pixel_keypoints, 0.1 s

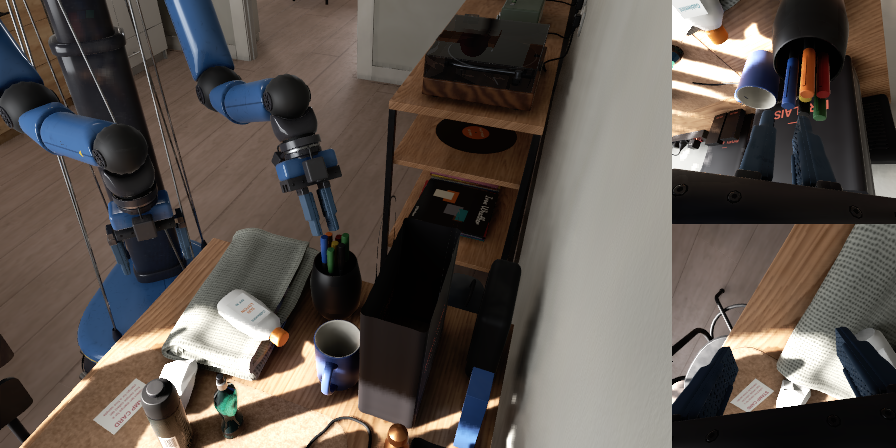R -321 60 906, 1 77 63, 93 -25 28, 94. L -20 4 864, 27 96 11, 89 -29 34, 20. Camera 762, -1 -77 -63

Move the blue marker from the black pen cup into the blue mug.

R303468500 L470415510500511509479521510
